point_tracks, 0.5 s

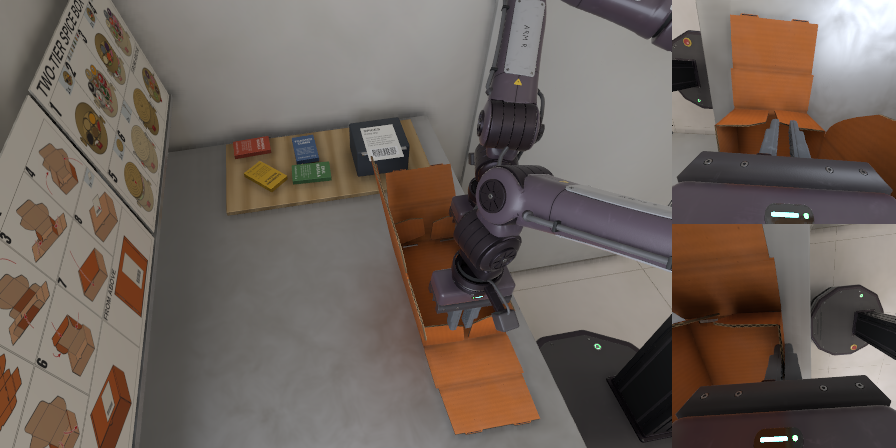R 271 38 950, 4 66 75, 99 -15 7, 2. L 201 156 787, 3 66 75, -99 13 -8, 14. Base. Camera 1653, -5 -66 -75
0: (485.2, 199.5, 0.859)
1: (468.1, 243.0, 0.949)
2: (479.2, 241.3, 0.950)
10: (472.9, 276.7, 0.697)
11: (448.8, 320.8, 0.786)
12: (469.1, 317.7, 0.789)
base: (0.000, 0.000, 0.000)

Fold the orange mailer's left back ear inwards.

0: (484.9, 199.5, 0.859)
1: (468.6, 243.0, 0.949)
2: (478.6, 241.5, 0.950)
10: (488.9, 279.1, 0.710)
11: (463.7, 322.2, 0.799)
12: (483.6, 319.1, 0.802)
